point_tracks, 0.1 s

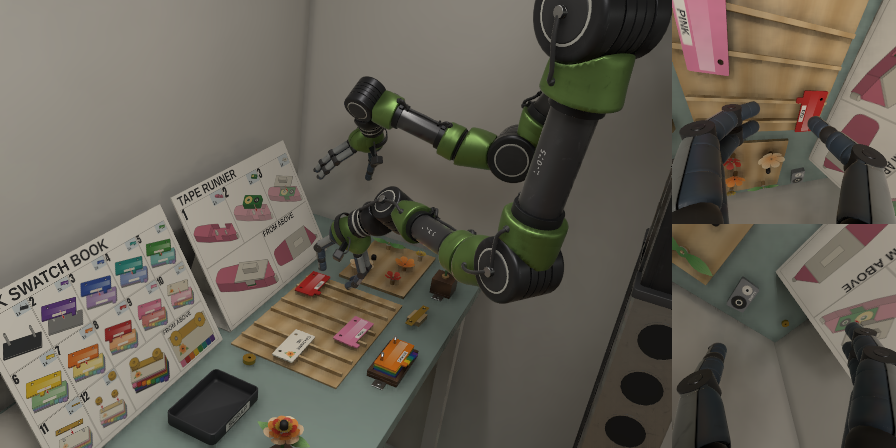R 23 -125 1646, -45 66 61, -82 -4 -57, 126, tips 0 -75 146, 12 74 147, -12 74 147. L 3 106 1457, -24 73 64, -87 -45 20, 53, tips 0 35 145, 12 -34 147, -12 -35 147. Base. Camera 1675, 9 -88 -46
0: (367.8, 136.2, 1.574)
1: (368.1, 174.5, 1.688)
2: (319.6, 169.8, 1.605)
3: (0.000, -0.075, 0.146)
4: (0.012, 0.074, 0.147)
5: (-0.012, 0.074, 0.147)
10: (350.3, 231.8, 1.381)
11: (321.9, 264.1, 1.464)
12: (351.1, 279.8, 1.450)
13: (0.000, 0.035, 0.145)
14: (0.012, -0.034, 0.147)
15: (-0.012, -0.035, 0.147)
base: (0.000, 0.000, 0.000)

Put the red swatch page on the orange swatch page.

0: (367.8, 136.3, 1.574)
1: (368.1, 174.5, 1.688)
2: (319.6, 169.9, 1.605)
10: (328.3, 215.6, 1.437)
11: (306.2, 255.0, 1.511)
12: (335.3, 266.7, 1.489)
15: (-0.012, -0.036, 0.147)
